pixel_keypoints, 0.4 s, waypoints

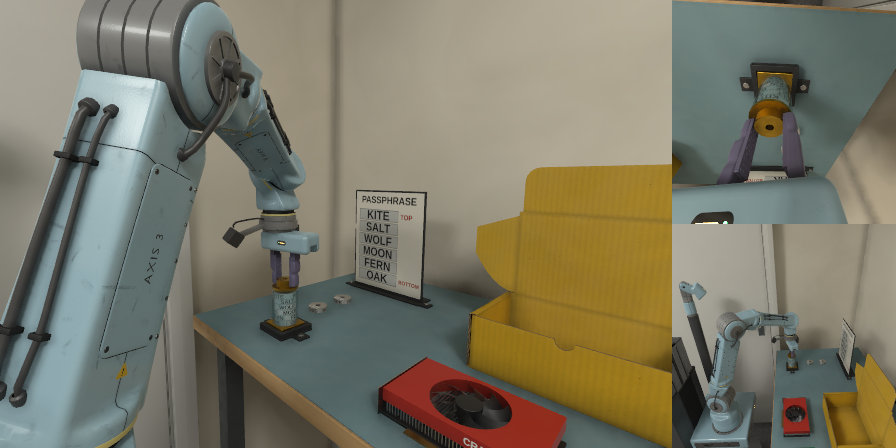R -105 98 625, -1 99 13, -86 -8 51, 29. Base. Camera 1125, 1 -99 -12

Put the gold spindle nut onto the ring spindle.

R448480510449577515448573506 B500500500
